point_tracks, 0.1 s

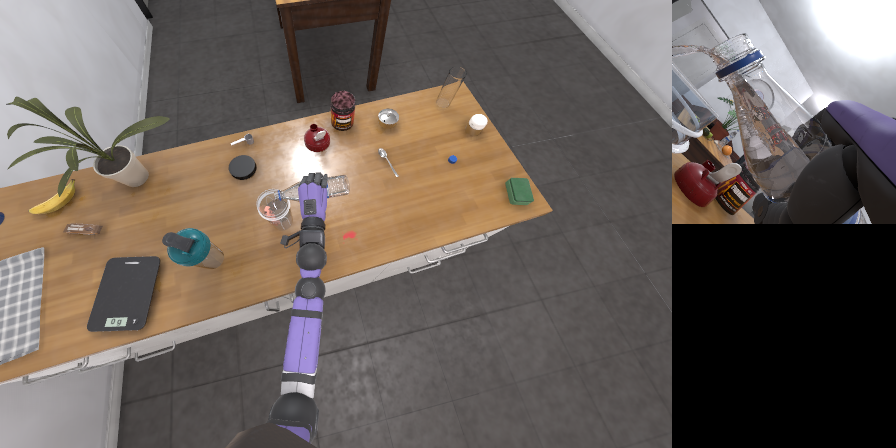R -67 -119 720, 13 -55 83, -16 -84 -53, 27, tips 21 22 120, 20 67 121, 6 62 124, -12 69 119, -28 72 108. Base. Head 26 69. Camera 781, 0 -36 -93
0: (302.8, 202.2, 0.621)
1: (314.3, 190.4, 0.732)
2: (311.0, 175.8, 0.707)
3: (0.021, 0.022, 0.120)
4: (0.020, 0.067, 0.121)
5: (0.006, 0.062, 0.124)
6: (-0.012, 0.069, 0.119)
7: (-0.028, 0.072, 0.108)
base: (0.000, 0.000, 0.000)
head: (0.451, 1.200)

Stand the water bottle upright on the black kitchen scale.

0: (305.0, 202.0, 0.624)
1: (312.6, 189.5, 0.735)
2: (311.3, 179.5, 0.718)
3: (0.021, 0.062, 0.103)
4: (0.020, 0.052, 0.118)
5: (0.005, 0.044, 0.116)
6: (-0.012, 0.064, 0.118)
7: (-0.028, 0.069, 0.108)
head: (0.449, 1.200)
